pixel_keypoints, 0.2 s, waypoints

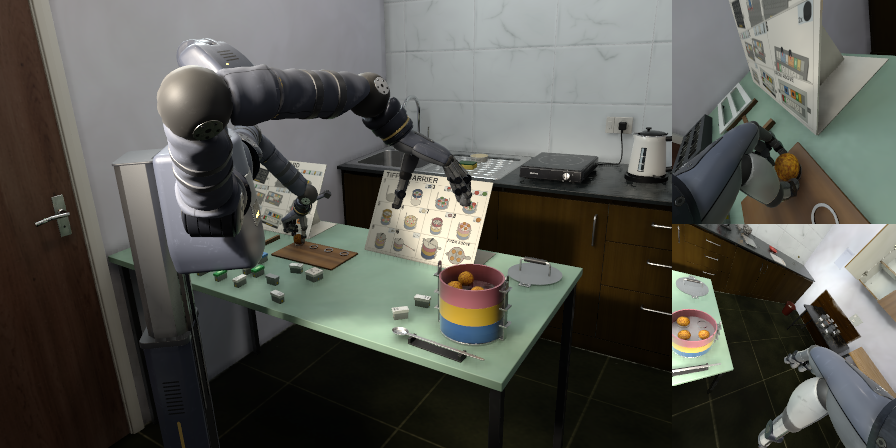R 168 -43 989, 7 94 33, 100 -9 5, 96, tips 15 -12 123, 21 106 124, 4 106 125, -13 107 122, -28 104 102. L -141 53 2075, 7 94 33, 63 22 -74, 21, tips 15 -21 124, 15 -71 125, 7 -43 70, -10 -40 62, -21 -40 56. Base. Camera 764, -7 -94 -33

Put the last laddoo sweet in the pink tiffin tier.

R591364500 L459474500464520502460517497t500496499i501503500m500500500r500500499l500499499 B500500500
